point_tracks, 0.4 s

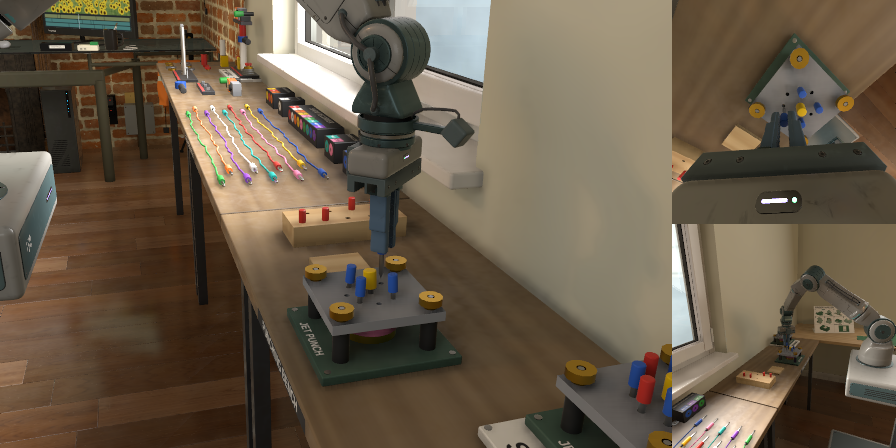R 57 19 817, -1 94 35, -47 30 -83, 11. Base. Camera 428, 2 -94 -35
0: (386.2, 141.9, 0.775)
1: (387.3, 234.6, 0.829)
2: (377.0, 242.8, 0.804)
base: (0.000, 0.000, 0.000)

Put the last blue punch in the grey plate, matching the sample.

0: (386.5, 152.3, 0.780)
1: (385.9, 245.0, 0.831)
2: (379.3, 250.5, 0.814)
